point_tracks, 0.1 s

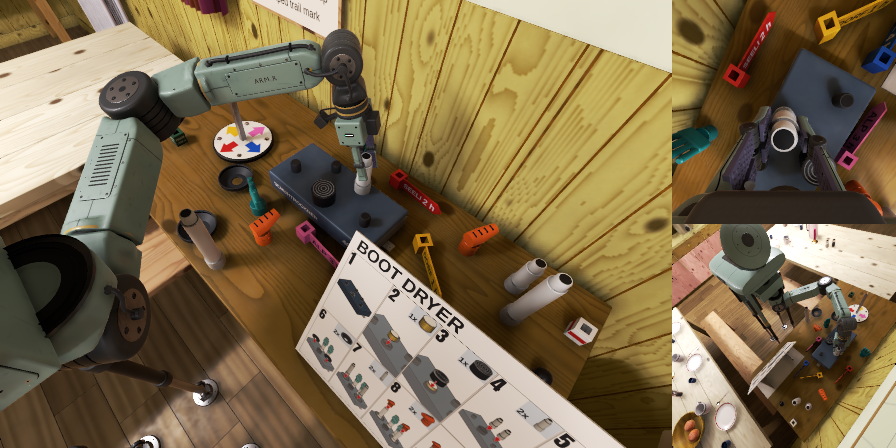R 65 -130 709, 23 60 76, -30 79 -54, 32. Base. Camera 647, 2 -57 -82
0: (354.3, 121.0, 0.617)
1: (366.6, 158.3, 0.723)
2: (360.8, 174.1, 0.695)
base: (0.000, 0.000, 0.000)

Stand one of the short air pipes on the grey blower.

0: (355.3, 120.7, 0.618)
1: (368.0, 155.5, 0.729)
2: (360.1, 177.2, 0.689)
